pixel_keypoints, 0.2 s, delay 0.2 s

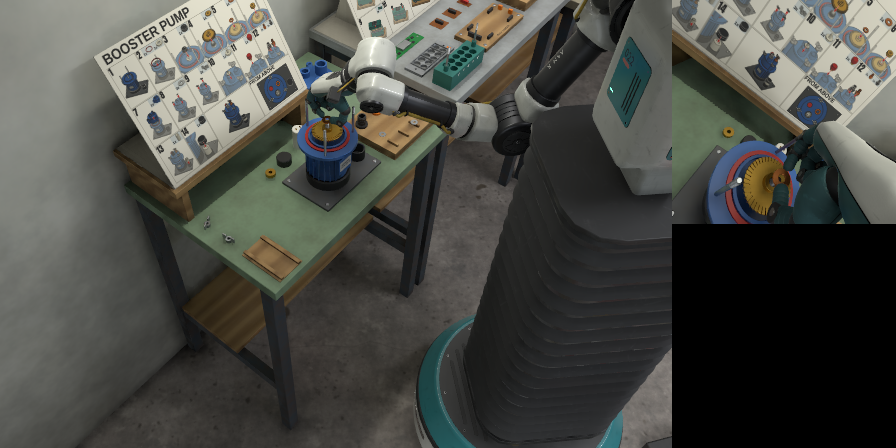R -17 -222 1402, 0 63 77, -78 -48 40, 7, tips 18 31 107, 18 62 107, 7 44 70, -10 41 62, -21 40 56. Base. Camera 1898, 0 -63 -77

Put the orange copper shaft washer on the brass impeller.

R490281506495351506488345504t500501499i500498499m500500500l501500499 B500500500
